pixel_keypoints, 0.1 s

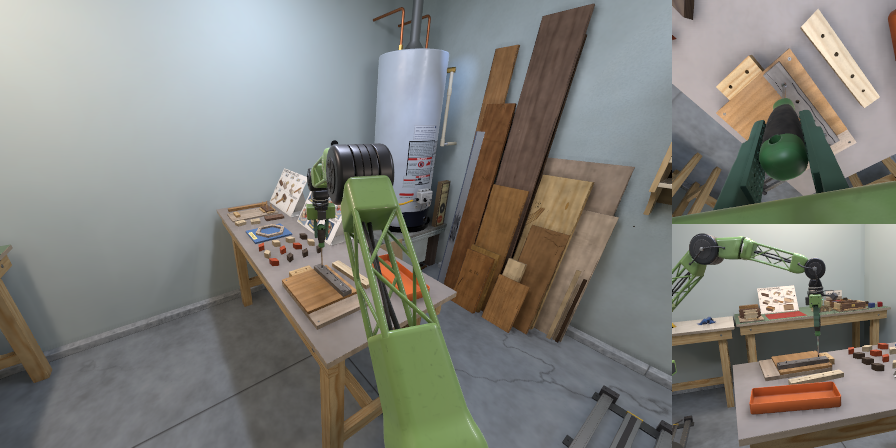R -60 54 1102, 0 93 38, 99 -6 14, 32. Base. Camera 670, 0 -92 -38

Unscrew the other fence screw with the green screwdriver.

R484478501480521496489517506 B500500500
